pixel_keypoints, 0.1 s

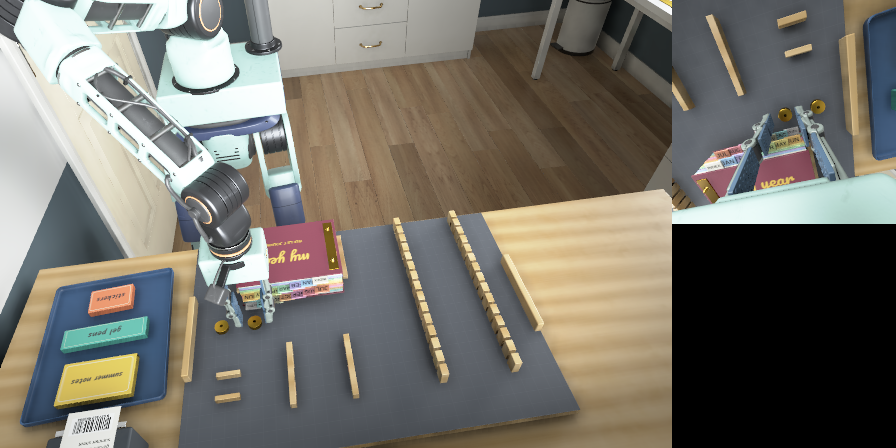R -148 156 813, 4 70 72, -99 13 -6, 40. Base. Camera 745, -5 -69 -72

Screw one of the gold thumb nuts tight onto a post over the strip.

R403568503433628503399635504
